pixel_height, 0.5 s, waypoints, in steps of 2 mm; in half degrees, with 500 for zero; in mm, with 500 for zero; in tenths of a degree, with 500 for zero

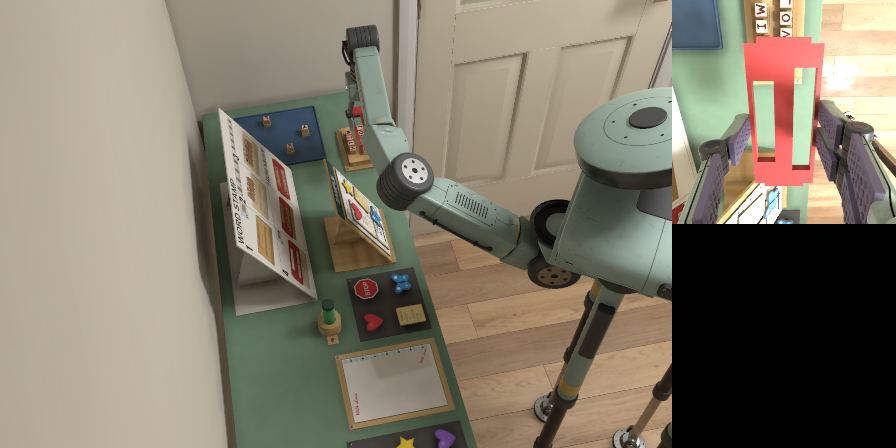R 8 1339 1375, 1 100 -1, 99 -1 17, 58. Base. Camera 2316, -4 79 62, 100 5 0

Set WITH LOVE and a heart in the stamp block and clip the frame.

R355123448501500501491
